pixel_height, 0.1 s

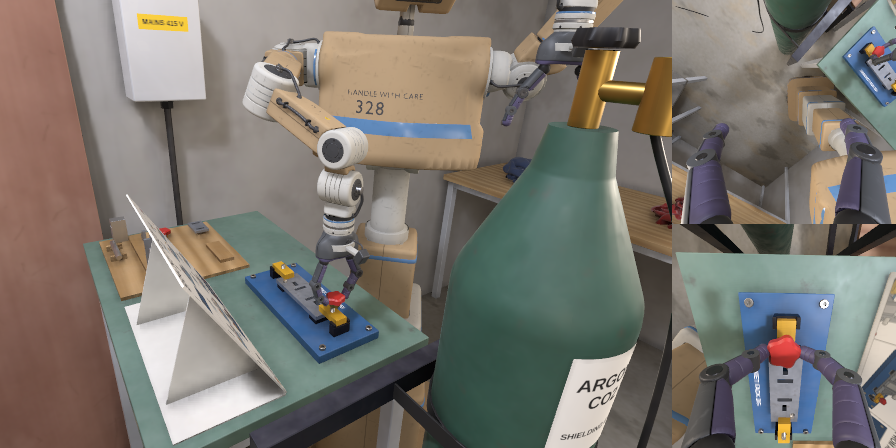R 17 467 729, 0 100 0, -83 0 -55, 30, tips 0 -24 145, 0 23 146. L 393 106 769, 0 100 0, -98 0 18, 126, tips 0 75 146, 0 -74 147. Base. Camera 560, 2 39 92, 100 -4 0

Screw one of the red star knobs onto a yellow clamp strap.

R333295093500500500485t500528488i500460479 L549120454500500500500 B500500500
